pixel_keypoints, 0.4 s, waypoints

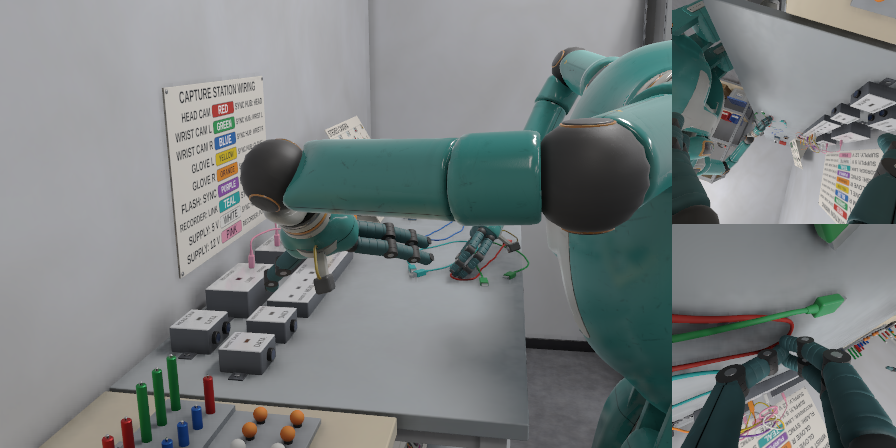R 258 97 1488, -58 77 -27, 20 -19 -96, 0, tips 0 -3 144, 12 3 145, -12 4 145. L 17 62 904, 33 48 82, -94 24 24, 126, tips 0 101 126, 12 -102 129, -12 -102 128. Base. Camera 1275, -3 -97 -24

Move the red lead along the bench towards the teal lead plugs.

R653471510621538519628533502t500481502i500518502m500518502 L479505500t500501500i500500500m500500500 B500500500
